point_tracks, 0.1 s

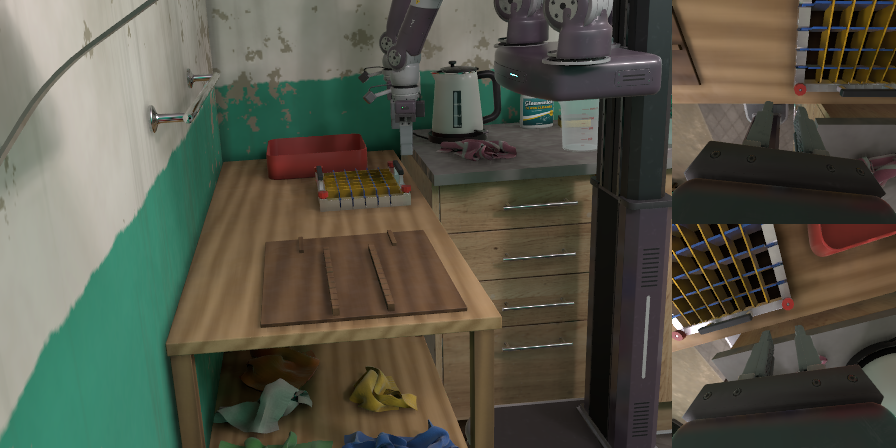R 171 -284 2220, 5 95 31, 3 -31 95, 32. L 175 -187 1939, 6 95 30, 11 -31 94, 32. Base. Camera 571, -6 -95 -30
0: (394.2, 79.3, 2.183)
1: (395.9, 123.9, 2.196)
2: (395.1, 120.4, 2.245)
10: (404.4, 98.5, 1.903)
11: (406.3, 144.9, 1.964)
12: (405.7, 149.5, 1.915)
base: (0.000, 0.000, 0.000)

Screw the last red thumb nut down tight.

0: (403.1, 66.1, 2.152)
1: (405.2, 111.3, 2.164)
2: (404.1, 108.2, 2.213)
10: (407.5, 93.1, 1.847)
11: (409.1, 141.3, 1.907)
12: (409.7, 145.7, 1.858)
